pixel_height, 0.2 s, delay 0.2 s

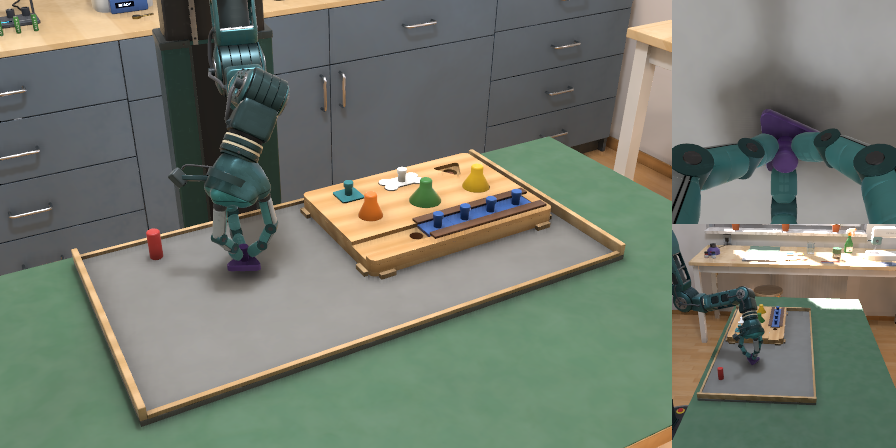R -157 645 1040, 0 100 0, 59 0 81, 12, tips 0 -13 152, 13 8 151, -12 7 151. Base. Camera 699, -1 50 86, 100 2 0

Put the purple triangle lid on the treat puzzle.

R271207103501471500488t500514493i482489489m517491490 B500500500
